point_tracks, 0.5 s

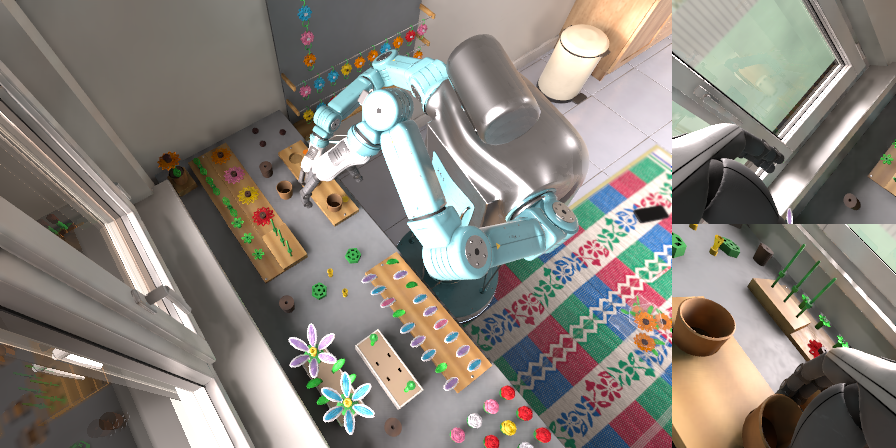R -76 -162 1454, 3 47 88, -65 68 -33, 49, tips 15 13 124, 24 76 125, 7 77 125. L -6 -74 860, 4 47 88, 91 -39 17, 96, tips 15 12 123, 21 -106 124, 4 -106 125. Base. Camera 1248, -3 -47 -88
0: (310.1, 155.8, 1.348)
1: (319.7, 170.4, 1.466)
2: (306.5, 183.1, 1.443)
3: (0.015, 0.013, 0.124)
4: (0.024, 0.076, 0.125)
5: (0.007, 0.077, 0.125)
10: (329.4, 151.2, 0.754)
11: (357.3, 176.9, 0.870)
12: (306.3, 197.7, 0.850)
13: (0.015, 0.012, 0.123)
14: (0.021, -0.106, 0.124)
15: (0.004, -0.106, 0.125)
base: (0.000, 0.000, 0.000)

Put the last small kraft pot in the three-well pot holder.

0: (307.7, 150.5, 1.321)
1: (319.8, 163.7, 1.443)
2: (301.8, 180.9, 1.412)
3: (0.015, 0.002, 0.124)
4: (0.024, 0.090, 0.125)
5: (0.007, 0.091, 0.125)
